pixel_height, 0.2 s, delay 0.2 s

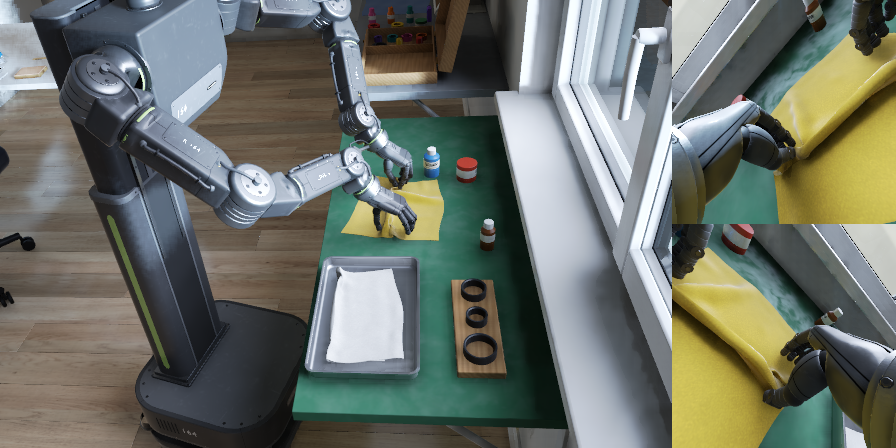R 57 886 1140, 2 100 -1, 100 -2 -8, 53, tips 12 7 104, 17 72 105, 3 72 105, -10 72 102, -23 74 92. L 83 882 1307, 2 100 0, -97 2 22, 0, tips 13 -32 103, 18 -43 105, 4 -42 104, -11 -39 102, -23 -40 92. Base. Camera 901, -5 61 79, 100 9 0

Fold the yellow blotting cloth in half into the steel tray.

R392227010t500500501i500500500m500500500r500500500l500500500 L398183019500500500501t501492497i499506497m500502499r500500500l500500500 B500500500
